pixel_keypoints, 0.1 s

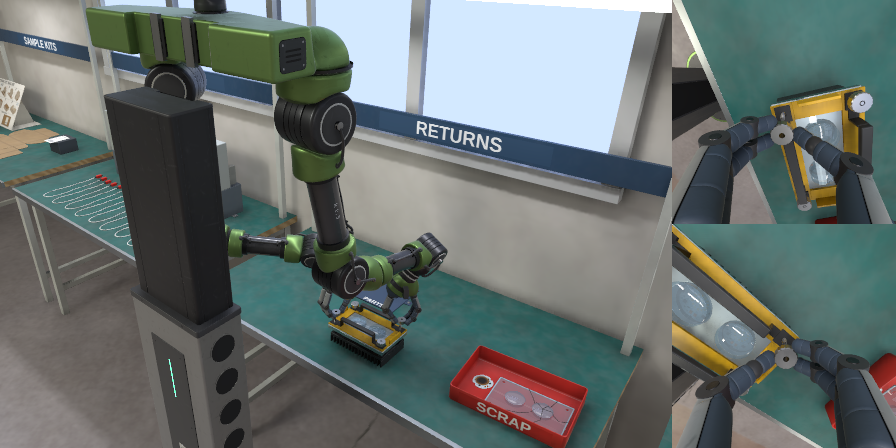R 188 274 1597, 2 88 47, 99 -8 10, 17, tips 0 -17 145, 12 17 146, -12 16 146. L 2 256 1632, 0 89 45, 85 -24 47, 16, tips 0 17 144, 12 -16 145, -12 -17 146. Base. Camera 1862, 0 -89 -45

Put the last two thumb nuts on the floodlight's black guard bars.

R565587506559640505567639504t500509496i500492497m500493498 L499576504502626502496630506t500494498i500504499m500506498 B500500500
